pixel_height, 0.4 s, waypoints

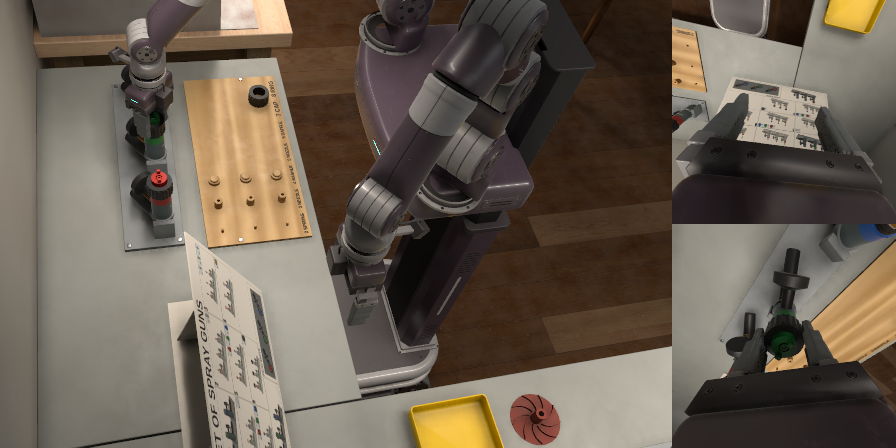R -216 1159 1000, -1 100 0, 46 1 89, 49. L 165 957 527, 0 100 0, 23 -1 -97, 94. Base. Camera 1315, 12 82 56, 99 -15 0

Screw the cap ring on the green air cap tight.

R151122156500599499495 L348288358500500500500 B500500500
